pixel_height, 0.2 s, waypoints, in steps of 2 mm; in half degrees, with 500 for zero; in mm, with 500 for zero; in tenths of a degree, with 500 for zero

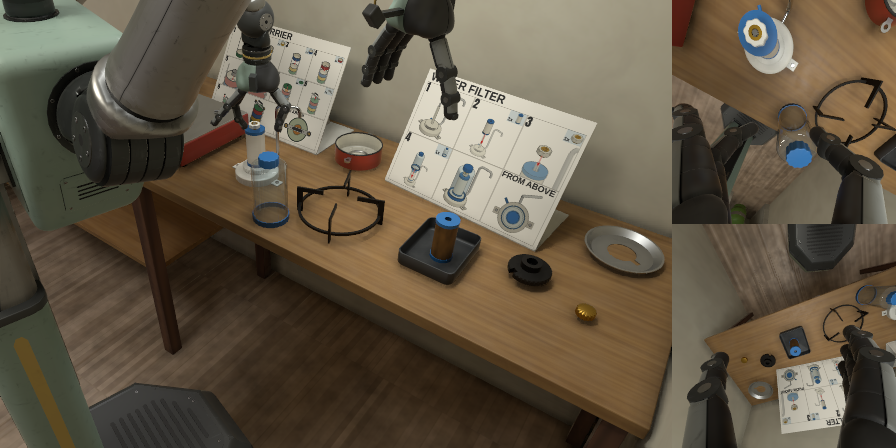R 123 319 755, 0 100 0, -63 0 78, 126, tips 0 -75 145, 23 74 147, 0 74 147, -23 74 147. L -147 566 1118, 1 100 1, 99 0 -11, 60, tips 0 39 144, 23 -97 134, 0 -38 146, -23 -98 133. Base. Camera 1550, 2 60 80, 100 -4 0

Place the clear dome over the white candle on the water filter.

R412089615500500500500 L265137491499405499501t500500500i500496496m500500500r500495496 B500500501
